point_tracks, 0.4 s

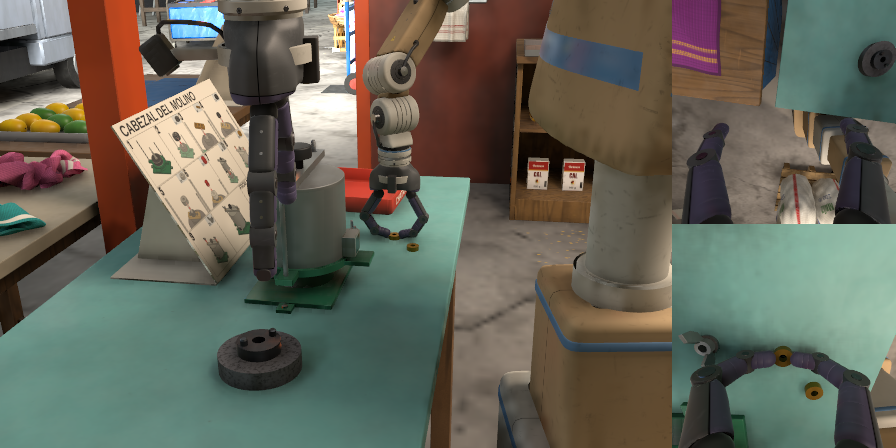R 110 27 1384, 3 93 36, 98 5 -21, 15, tips 0 -17 129, 0 14 130. L -44 -4 554, 3 93 36, 4 -36 93, 126, tips 0 75 146, 0 -74 147. Base. Camera 522, -3 -93 -36
0: (393.7, 176.3, 1.341)
1: (384.9, 237.1, 1.387)
2: (403.2, 238.1, 1.380)
3: (0.000, -0.017, 0.129)
4: (0.000, 0.014, 0.130)
10: (265.2, 56.1, 0.512)
11: (285.3, 187.8, 0.623)
12: (263.5, 257.4, 0.486)
13: (0.000, 0.075, 0.146)
14: (0.000, -0.074, 0.147)
base: (0.000, 0.000, 0.000)

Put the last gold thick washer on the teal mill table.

0: (393.7, 175.4, 1.340)
1: (380.0, 236.0, 1.389)
2: (408.2, 237.5, 1.377)
3: (0.000, -0.028, 0.129)
4: (0.000, 0.026, 0.131)
10: (265.0, 56.0, 0.512)
11: (285.1, 187.7, 0.623)
12: (263.3, 257.2, 0.486)
